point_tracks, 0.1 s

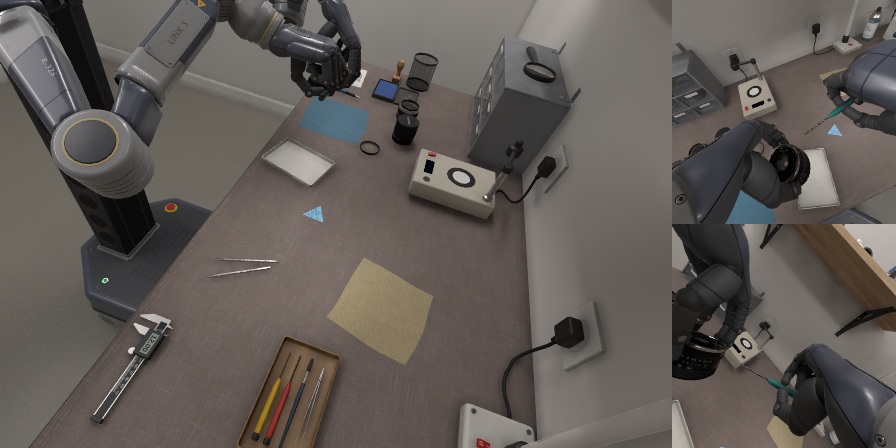R -13 -235 664, 27 73 63, 96 -20 -19, 0, tips 18 35 107, 19 54 108, 7 45 64, -10 43 57, -22 42 52. L -22 -315 765, -47 75 47, -87 -48 -10, 55, tips 15 -13 124, 24 -83 125, 6 -84 125, -10 -43 55, -22 -42 51. Camera 596, 16 -64 -75
0: (307.0, 25.6, 0.589)
1: (322.8, 96.9, 0.666)
2: (333.2, 94.1, 0.662)
3: (0.018, 0.035, 0.107)
4: (0.019, 0.054, 0.108)
5: (0.007, 0.045, 0.064)
6: (-0.010, 0.043, 0.057)
7: (-0.022, 0.042, 0.052)
10: (352.3, 16.6, 0.709)
11: (309.1, 65.0, 0.761)
12: (340.0, 83.4, 0.768)
13: (0.015, -0.013, 0.124)
14: (0.024, -0.083, 0.125)
15: (0.006, -0.084, 0.125)
16: (-0.010, -0.043, 0.055)
17: (-0.022, -0.042, 0.051)

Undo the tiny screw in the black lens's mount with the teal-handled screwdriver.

0: (323.0, 48.0, 0.605)
1: (336.9, 115.1, 0.682)
2: (347.1, 112.4, 0.678)
3: (0.018, 0.040, 0.105)
4: (0.020, 0.048, 0.105)
10: (352.4, 16.4, 0.708)
11: (312.2, 66.7, 0.761)
12: (336.9, 81.4, 0.767)
13: (0.019, -0.056, 0.112)
14: (0.022, -0.062, 0.122)
15: (0.006, -0.063, 0.119)
16: (-0.010, -0.044, 0.055)
17: (-0.021, -0.042, 0.051)
